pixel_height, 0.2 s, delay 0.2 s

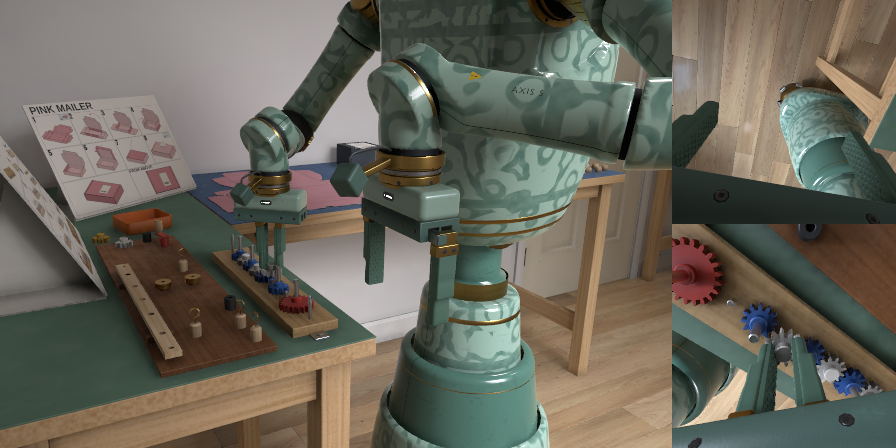R -105 343 964, -1 100 0, -98 -1 20, 15. L 75 249 609, -1 100 0, -47 0 88, 110. Base. Camera 403, 0 28 96, 100 -1 0

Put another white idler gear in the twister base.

R270263055500500500485 L403290154
